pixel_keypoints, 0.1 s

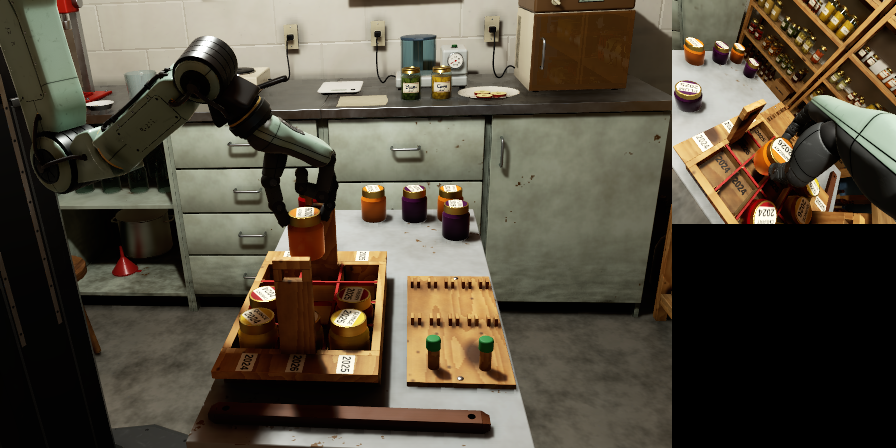R -48 -17 961, 5 92 39, 97 -14 20, 27, tips 19 24 149, 20 86 150, 8 54 76, -13 51 67. Base. Camera 531, -5 -92 -38

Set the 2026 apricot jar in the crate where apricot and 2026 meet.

R468402505463516506484511502t501516497i502485497m500500500r500500500 B500500500
